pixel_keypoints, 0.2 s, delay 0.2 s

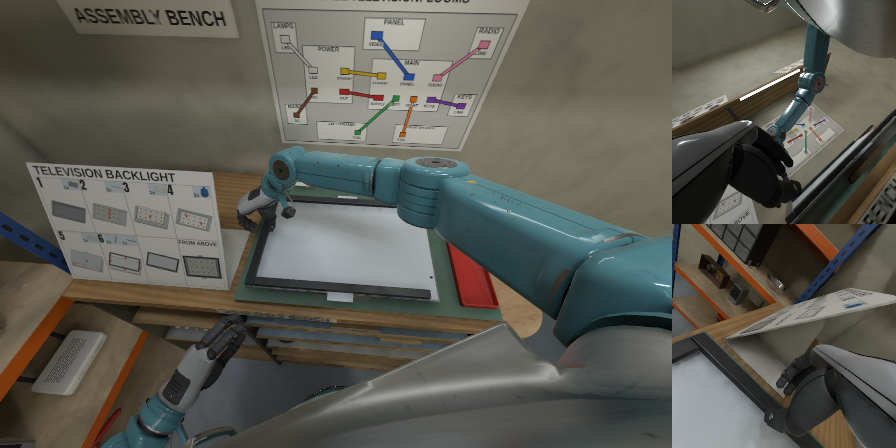R -196 9 666, 0 62 79, -100 -4 3, 30, tips 15 24 124, 21 70 125, 4 69 125. L -182 207 483, 43 -28 86, -25 88 41, 20, tips 15 -29 124, 21 -64 125, 4 -64 125. Base. Head -20 52. Camera 620, 0 -62 -79

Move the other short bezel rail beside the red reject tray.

R415461522434509519419508518t500499500i500501500m500500500 L345738500403672502405647498t500500500i500500500m500500501 B500500500 E501500
